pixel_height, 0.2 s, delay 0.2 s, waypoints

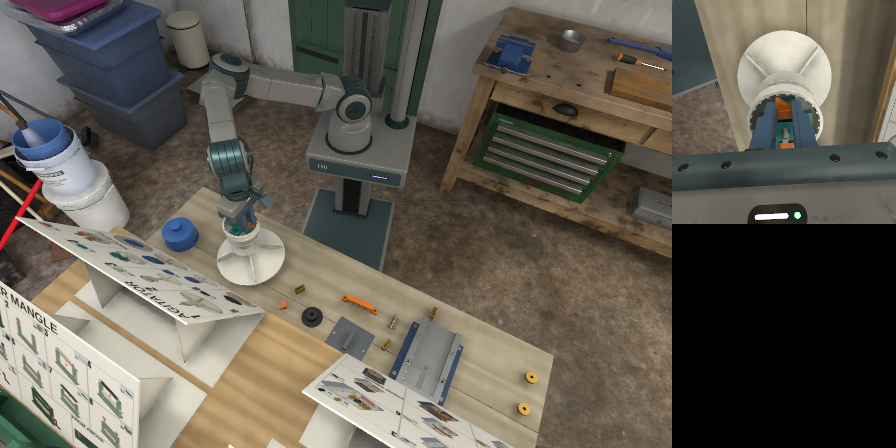R -211 756 551, 0 100 0, -48 0 -88, 15. Camera 956, 1 81 59, 100 -2 0

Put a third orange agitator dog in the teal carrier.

R247223197500500500485
